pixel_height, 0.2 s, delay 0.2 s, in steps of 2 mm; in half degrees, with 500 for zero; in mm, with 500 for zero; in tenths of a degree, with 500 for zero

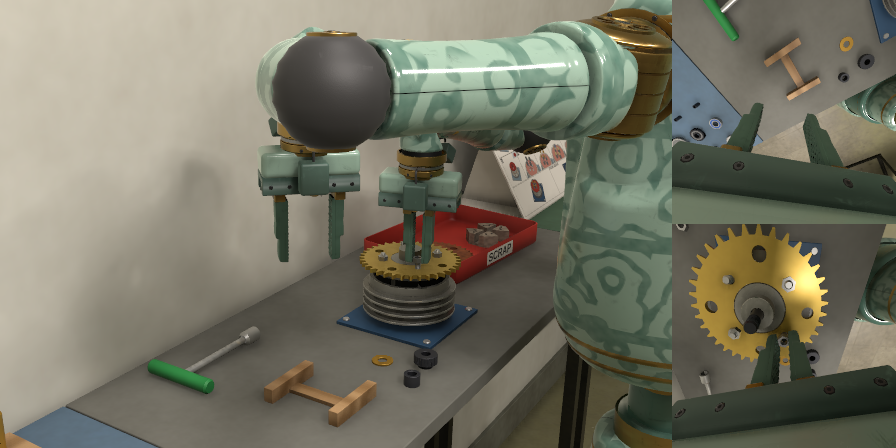R 121 440 1178, 0 100 0, 96 0 -29, 12. L -30 350 953, 0 100 -1, 98 0 19, 49. Base. Camera 1402, 0 32 95, 100 0 0

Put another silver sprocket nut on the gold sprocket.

R419253481500500500496 B500500500
